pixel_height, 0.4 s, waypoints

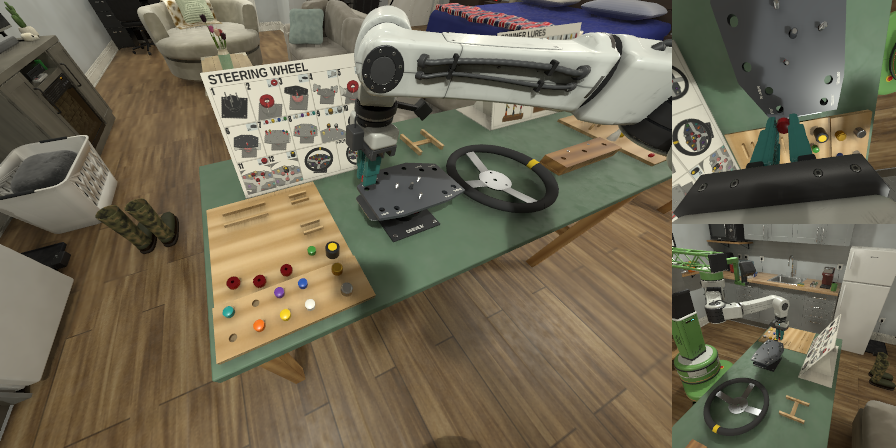R 65 311 381, 0 100 -1, 38 -1 -92, 17. Base. Camera 442, 0 78 63, 100 0 0

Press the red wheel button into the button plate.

R367179114501500499492 B500500500
